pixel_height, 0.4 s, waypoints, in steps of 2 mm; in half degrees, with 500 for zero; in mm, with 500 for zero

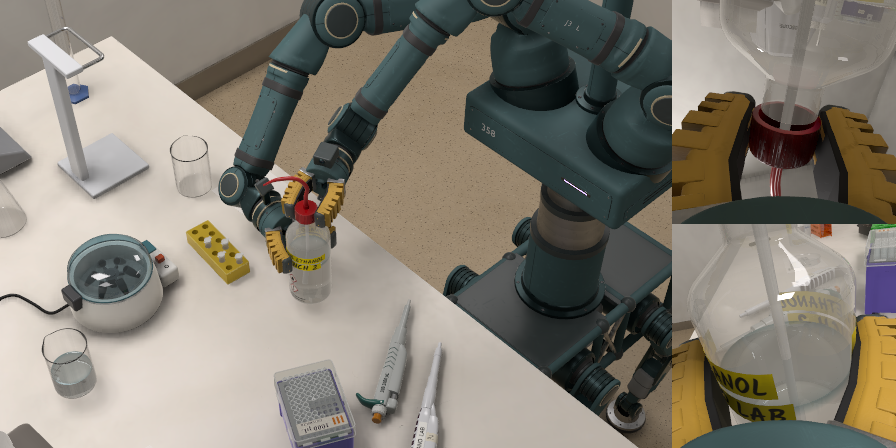R -75 1377 1278, 61 0 -79, -79 0 -61, 67. L -75 1283 1279, -39 11 -91, 92 1 -39, 34. Camera 2375, -2 72 70, 100 2 0

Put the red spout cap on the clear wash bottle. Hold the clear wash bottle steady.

R308250499500500500496 L305213544500510500469
